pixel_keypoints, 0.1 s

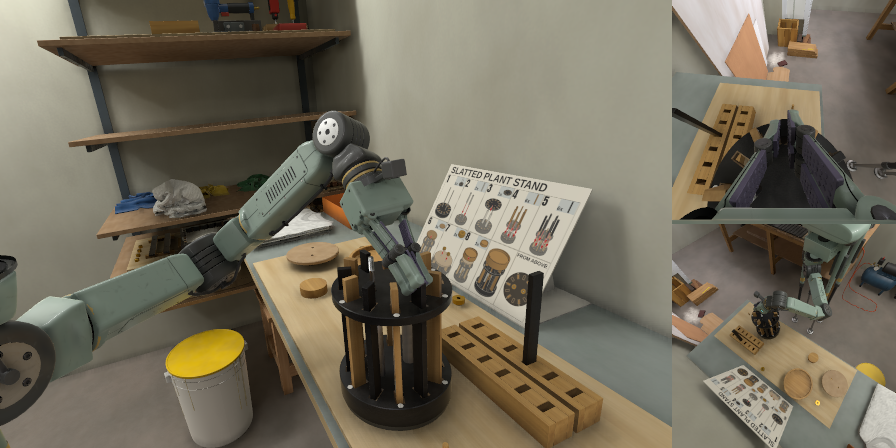R 105 69 503, 39 84 -38, -88 22 -43, 8. Base. Camera 1272, -9 -95 -31

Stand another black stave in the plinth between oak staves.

R539472502590576509564589496 B500500500
